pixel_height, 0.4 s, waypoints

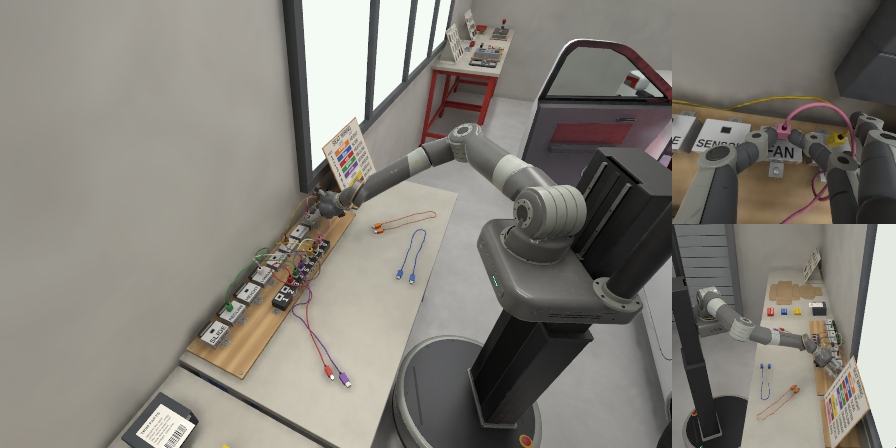R -111 876 1091, -68 63 38, 40 -12 91, 13, tips 0 -20 176, 30 95 176, 0 15 178, -30 95 176. Base. Camera 951, 0 65 76, 100 1 0

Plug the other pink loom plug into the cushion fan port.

R310213071500500500487t500519491i500500500m500471486r500500500 B500500500
